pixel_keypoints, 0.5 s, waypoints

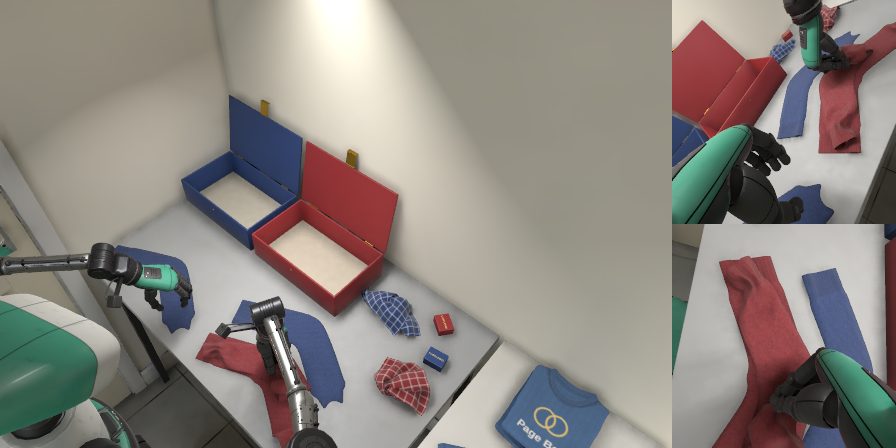R -156 354 1271, 17 95 26, -25 -22 94, 0, tips 14 47 124, 22 50 126, 1 51 126, -13 47 122, -27 49 109. L -412 201 1304, 1 68 74, -96 22 -18, 40, tips 15 -20 124, 21 -75 126, 4 -75 125, -12 -75 122, -28 -77 109. Base. Camera 1205, -1 -69 -73

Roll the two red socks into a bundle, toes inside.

R425649503435718503434712503t506533483i496480490m503489494r500500500l500500500 L323575500326622500346615499t500500500m500500500r500500500l500500500
